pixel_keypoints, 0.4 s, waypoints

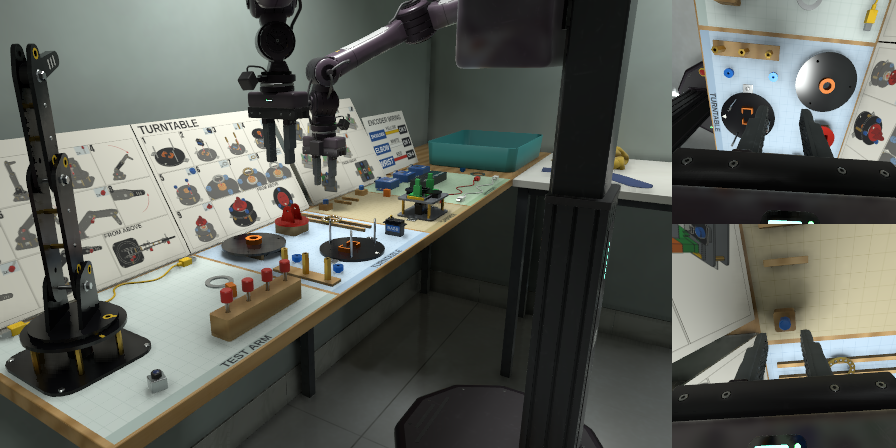R -30 -115 1389, 1 95 30, 83 15 -53, 35. L -106 -130 987, 2 95 30, -83 -15 53, 34. Base. Camera 387, -1 -95 -30

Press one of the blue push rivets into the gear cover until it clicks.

R487371501480435501496439501 L441302500433396500455400500 B500500500
